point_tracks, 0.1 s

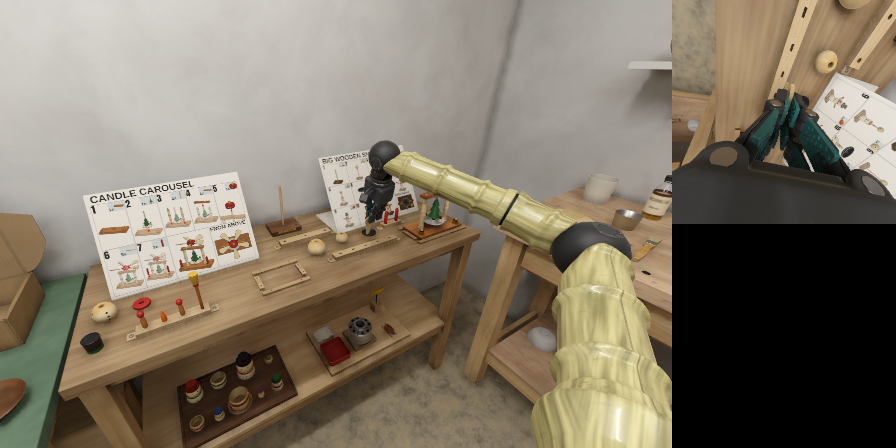R 124 -28 974, -3 66 75, -52 -65 55, 3. Base. Head -31 28. Camera 1408, 0 -88 -48
0: (378.0, 186.9, 0.884)
1: (375.1, 216.7, 0.968)
2: (371.0, 212.3, 0.980)
base: (0.000, 0.000, 0.000)
head: (-0.537, 0.496)

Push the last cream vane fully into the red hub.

0: (393.7, 187.4, 0.874)
1: (387.9, 212.9, 0.971)
2: (384.2, 208.6, 0.980)
head: (-0.535, 0.497)
